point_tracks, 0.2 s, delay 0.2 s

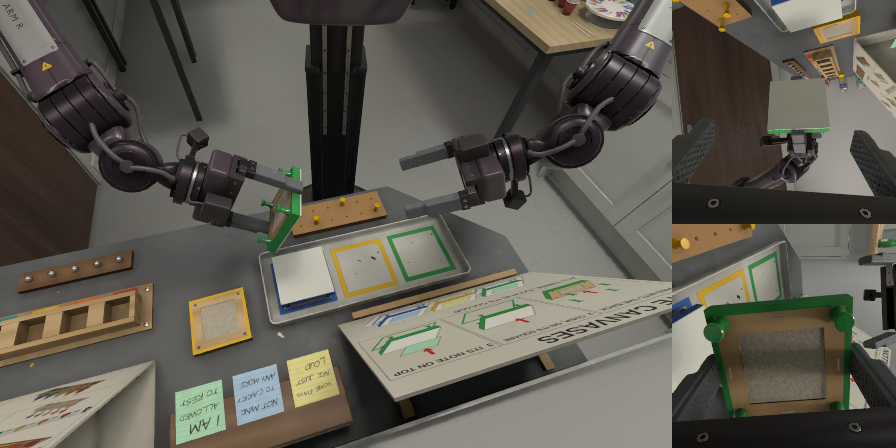R -87 -25 533, 87 26 41, 48 -58 -66, 98. L 114 -60 515, -92 23 32, -8 68 -72, 110. Base. Camera 1415, 2 -56 -83
0: (201.3, 184.4, 0.484)
1: (267.1, 228.7, 0.572)
2: (295.0, 182.9, 0.495)
10: (493.6, 161.3, 0.477)
11: (413.3, 211.8, 0.468)
12: (406.5, 160.3, 0.562)
base: (0.000, 0.000, 0.000)

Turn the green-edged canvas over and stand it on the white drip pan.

0: (230.6, 181.6, 0.483)
1: (308.0, 214.3, 0.548)
2: (319.8, 165.9, 0.461)
10: (480.1, 174.1, 0.485)
11: (401.1, 215.6, 0.456)
12: (391.2, 154.2, 0.539)
